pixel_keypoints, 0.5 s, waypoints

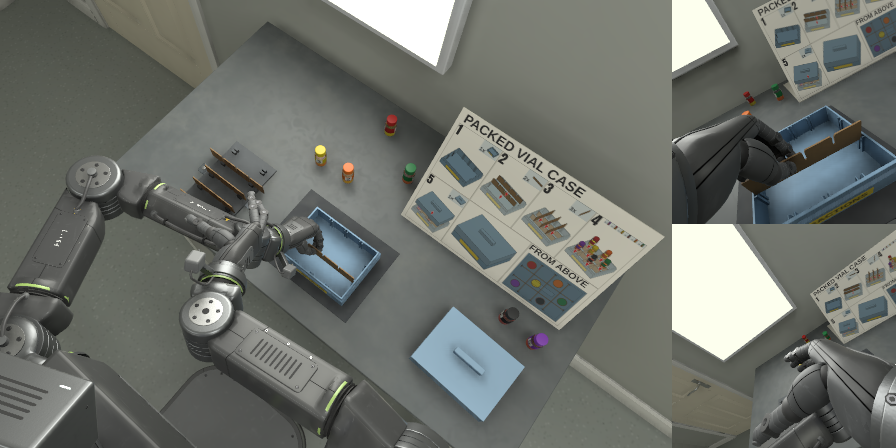R -172 -23 773, -54 -64 55, 84 -34 43, 81, tips 13 -10 103, 18 89 104, 3 90 105, -11 90 102, -24 88 86. L -45 52 1083, 26 47 84, -60 76 -24, 0, tips 13 -33 104, 20 -43 105, 5 -43 105, -8 -33 50, -17 -33 45. Base. Camera 1093, 0 -37 -93

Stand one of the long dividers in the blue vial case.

R422556500 L458497516474543513480533513t502487495i498506498m499506496r500500500l500500500 B500500500
